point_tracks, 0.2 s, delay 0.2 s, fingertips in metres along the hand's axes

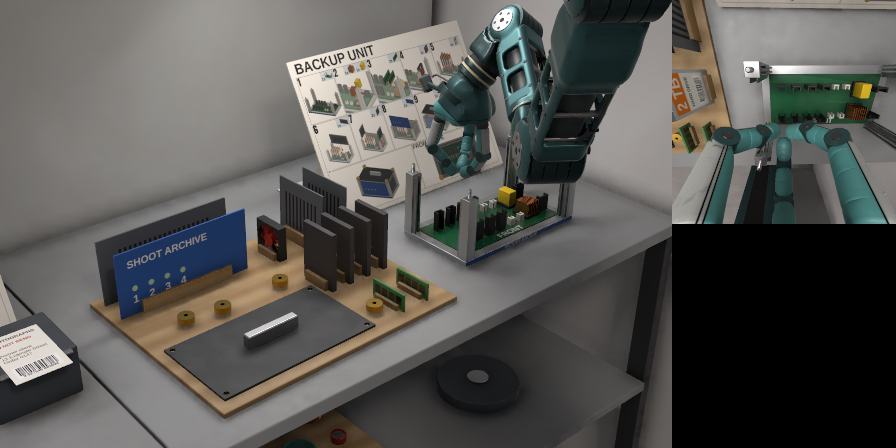R 204 -92 1624, -1 86 51, 99 -7 13, 7, tips 0 -13 150, 10 6 149, -9 5 149. Base. Camera 816, -1 -89 -46
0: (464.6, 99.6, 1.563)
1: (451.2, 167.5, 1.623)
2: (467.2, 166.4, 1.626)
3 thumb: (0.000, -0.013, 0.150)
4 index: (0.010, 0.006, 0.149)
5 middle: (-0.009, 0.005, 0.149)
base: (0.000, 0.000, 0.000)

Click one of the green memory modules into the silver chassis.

0: (430.7, 119.8, 1.497)
1: (412.1, 190.2, 1.554)
2: (436.5, 188.0, 1.563)
3 thumb: (0.000, -0.019, 0.153)
4 index: (0.016, 0.009, 0.152)
5 middle: (-0.017, 0.009, 0.152)
